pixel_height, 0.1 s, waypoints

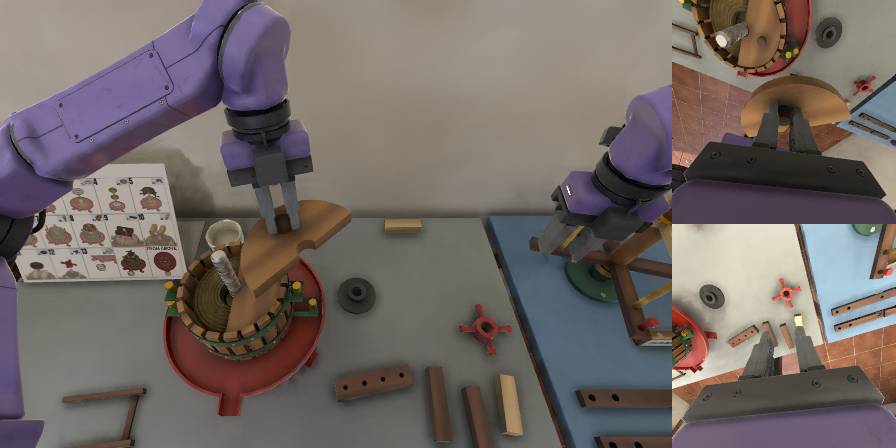R 330 391 265, 0 100 0, 98 0 -18, 32. L -73 338 273, 7 97 -24, 97 -1 26, 19. Base. Head 0 52. Camera 753, 0 79 62, 100 0 0

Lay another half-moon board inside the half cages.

R561245362500500500500 L233213421499483501481 B500500501 E500499
